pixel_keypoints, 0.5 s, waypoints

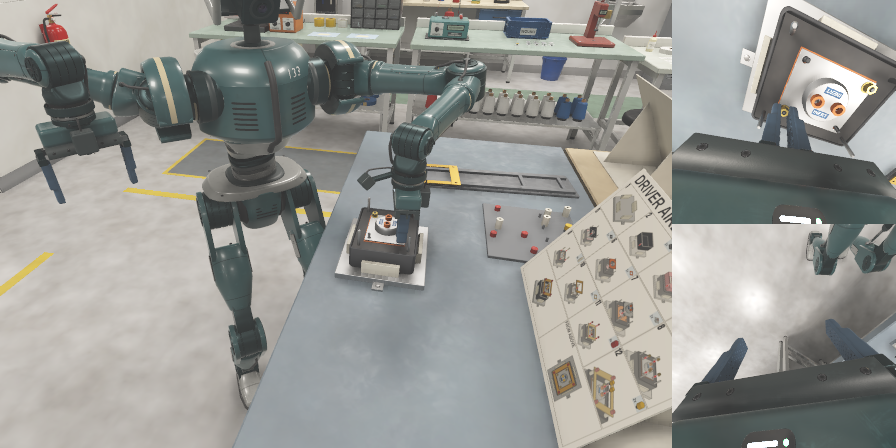R -428 -69 761, -1 83 56, 79 -34 51, 110. L 138 22 895, -1 83 55, 7 -55 83, 10. Base. Camera 604, 1 -83 -56

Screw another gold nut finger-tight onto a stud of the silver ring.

R240345500222457501300426500 L570439500569513489559516511 B500500500
